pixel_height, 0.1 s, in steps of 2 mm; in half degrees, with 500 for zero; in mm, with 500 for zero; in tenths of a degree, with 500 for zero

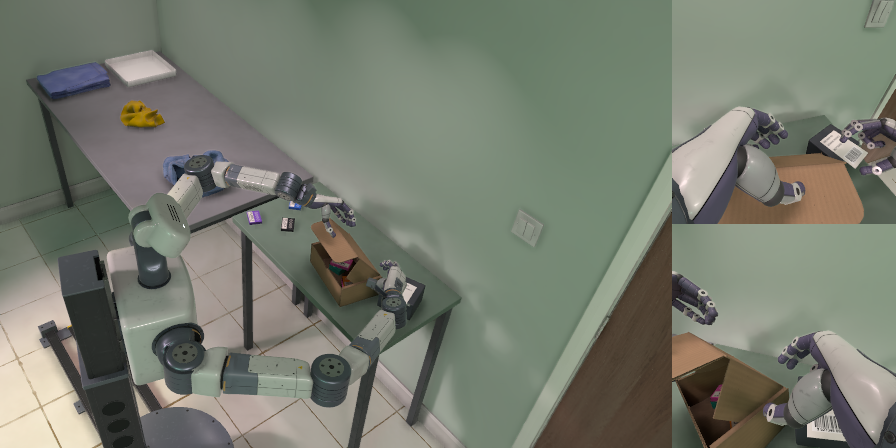R 244 1286 1301, -40 60 69, 60 -41 69, 56, tips 15 12 125, 24 82 125, 6 82 125, -10 40 66, -21 39 60. L 125 1204 1420, 47 77 -44, -78 12 -62, 62, tips 15 -9 124, 21 -86 126, 4 -86 125, -12 -86 122, -27 -84 111. Base. Camera 2242, 6 64 77, 100 -9 0

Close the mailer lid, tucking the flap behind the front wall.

R378275471488497487501t500500500i500500500m500500500r500500500l500500500 L344232518513504511501t500501500i500500500m500500500r500500500l499497498
